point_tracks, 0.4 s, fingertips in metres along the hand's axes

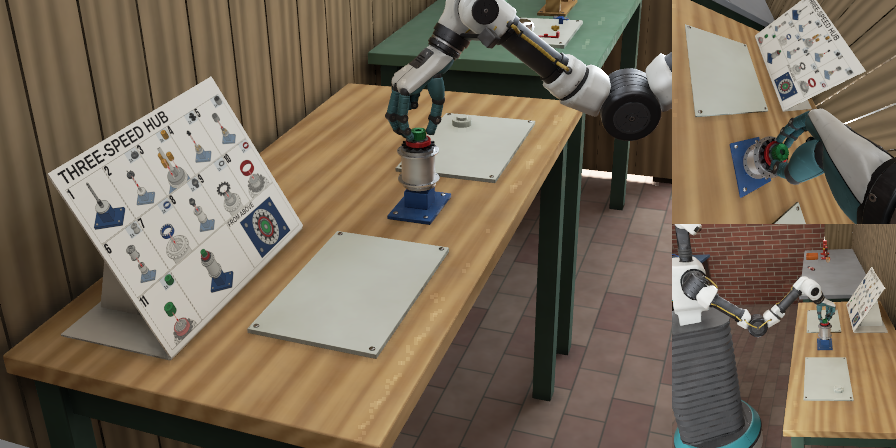R 143 -163 1607, 6 89 46, -93 21 -29, 28, tips 16 25 125, 24 68 126, 6 68 125, -10 41 65, -22 39 58. Base. Camera 735, -6 -89 -45
0: (416.7, 61.0, 1.552)
1: (430.3, 126.0, 1.614)
2: (405.3, 131.0, 1.600)
3 thumb: (0.016, 0.025, 0.125)
4 index: (0.024, 0.068, 0.126)
5 middle: (0.006, 0.068, 0.125)
6 ring: (-0.010, 0.041, 0.065)
7 little: (-0.022, 0.039, 0.058)
base: (0.000, 0.000, 0.000)

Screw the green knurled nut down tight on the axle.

0: (416.2, 60.6, 1.553)
1: (422.5, 123.6, 1.626)
2: (413.3, 133.2, 1.588)
3 thumb: (0.016, 0.026, 0.125)
6 ring: (-0.010, 0.041, 0.066)
7 little: (-0.021, 0.039, 0.059)
